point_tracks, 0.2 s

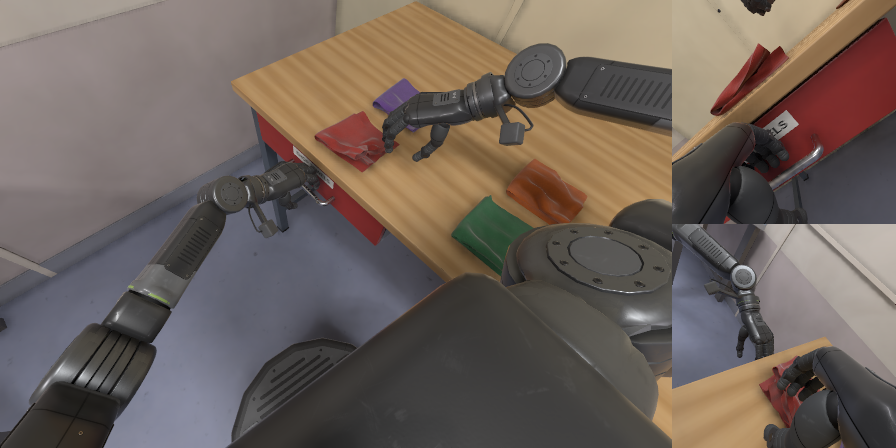R 132 -142 554, -24 44 87, -93 -35 -8, 41, tips 14 19 124, 21 75 125, 4 75 126, -13 76 122, -28 78 109. L -79 -72 706, 24 21 95, -70 72 2, 56, tips 15 -11 124, 21 -82 125, 4 -82 125, -13 -83 122, -27 -85 110. Base. Head -34 54. Camera 1282, 7 -49 -87
0: (437.1, 98.9, 0.450)
1: (417.7, 155.3, 0.556)
2: (388.8, 143.7, 0.551)
3: (0.014, 0.019, 0.124)
4: (0.021, 0.075, 0.125)
5: (0.004, 0.075, 0.126)
6: (-0.013, 0.076, 0.122)
7: (-0.028, 0.078, 0.109)
10: (282.6, 175.7, 0.593)
11: (292.2, 204.7, 0.707)
12: (313.6, 182.7, 0.705)
13: (0.015, -0.011, 0.124)
14: (0.021, -0.082, 0.125)
15: (0.004, -0.082, 0.125)
16: (-0.013, -0.083, 0.122)
17: (-0.027, -0.085, 0.110)
base: (0.000, 0.000, 0.000)
head: (-0.600, 0.950)

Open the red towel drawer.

0: (437.1, 98.9, 0.450)
1: (417.6, 155.3, 0.556)
2: (388.8, 143.7, 0.551)
3: (0.015, 0.019, 0.124)
4: (0.021, 0.074, 0.125)
6: (-0.013, 0.075, 0.122)
7: (-0.028, 0.077, 0.109)
10: (282.6, 177.6, 0.598)
11: (292.1, 206.2, 0.712)
12: (313.4, 184.2, 0.711)
14: (0.021, -0.081, 0.125)
16: (-0.013, -0.082, 0.122)
